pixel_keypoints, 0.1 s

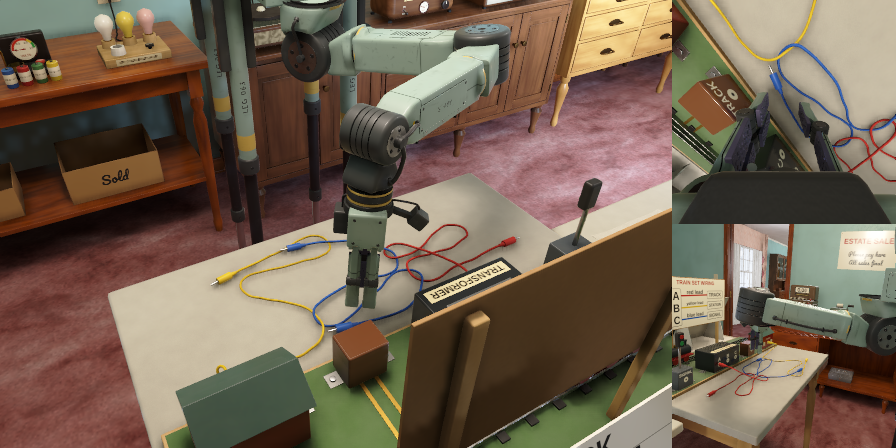R 39 95 817, -4 86 51, 8 -50 86, 38. Base. Camera 650, -1 -79 -61

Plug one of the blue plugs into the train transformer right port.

R528507485524623496514585492
